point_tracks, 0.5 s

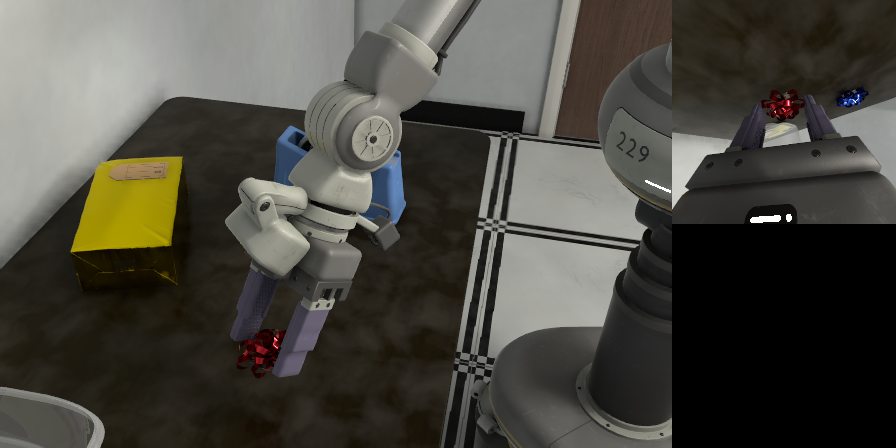R -66 116 699, -36 90 23, 69 42 -59, 54. Camera 576, 0 -81 -59
0: (310.6, 230.7, 0.672)
1: (242.6, 324.2, 0.721)
2: (291.7, 364.6, 0.678)

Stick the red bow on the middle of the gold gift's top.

0: (271.7, 168.7, 0.697)
1: (208.8, 255.9, 0.756)
2: (241.8, 295.2, 0.706)
